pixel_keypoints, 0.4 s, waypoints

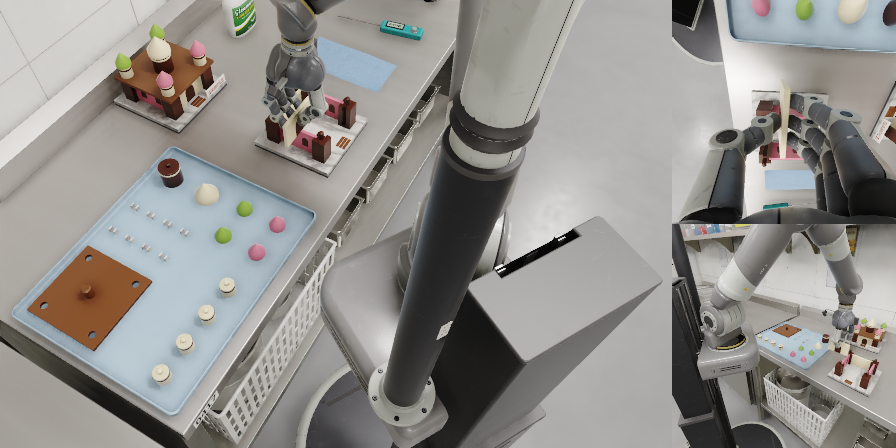R -82 -230 1198, -6 55 83, -88 -43 22, 3, tips 0 -14 176, 30 12 179, 0 12 178, -30 12 179. Base. Camera 1031, 1 -56 -83

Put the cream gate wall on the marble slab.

R500242538500309537493305535t500515493i500491497m500493497r500491497 B500500500
